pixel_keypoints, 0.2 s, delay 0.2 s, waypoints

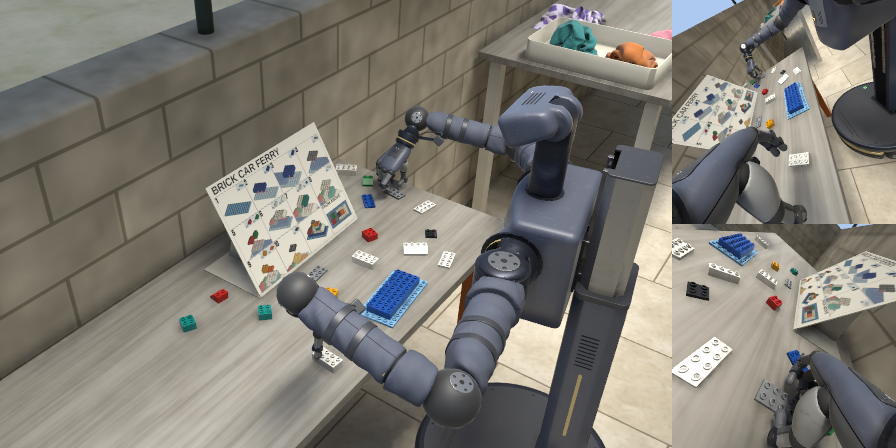R 171 -101 2178, -1 83 56, -72 38 -58, 22, tips 16 21 106, 17 72 107, 6 44 74, -10 40 66, -21 39 60. L -22 224 1449, 0 82 57, -28 55 -79, 76, tips 15 -1 124, 24 -93 125, 6 -93 125, -10 -40 66, -21 -39 60. Base. Camera 1177, 0 -82 -57

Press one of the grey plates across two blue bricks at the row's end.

R558402504561450505550459503t500500500i499500500m500501500r500500499l501499500 L487597500481690502495645498t500501500i500500500m500500500r500500499l499500500 B500500499
